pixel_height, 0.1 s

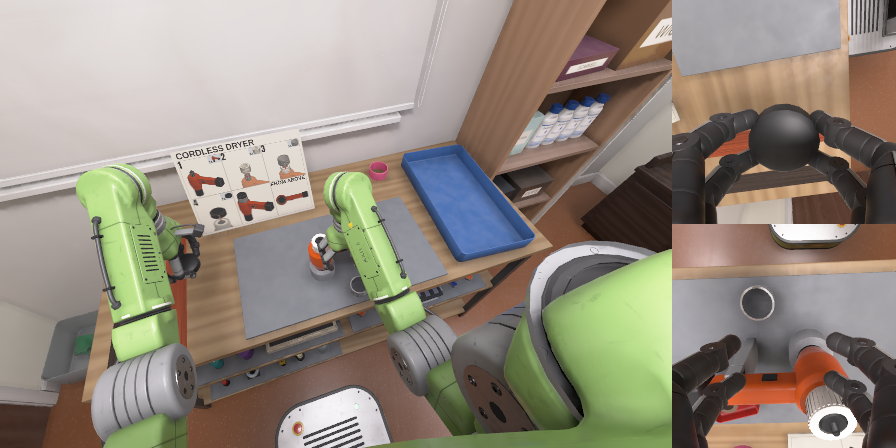R 23 640 366, 0 100 1, -95 0 -30, 69, tips 18 -43 147, 18 43 147, -18 43 147, -18 -43 147. L -355 578 309, 1 100 0, 12 0 -99, 40, tips 19 27 146, 18 -28 146, -18 -27 146, -18 28 146. Base. Head -17 53. Camera 832, 0 80 60, 100 0 0

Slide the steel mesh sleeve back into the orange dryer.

R351267143499500499501t500500500i500501500m500501500r500499500 L185263253500500500486t499475491i503538483m503534486r503463484 B500500500
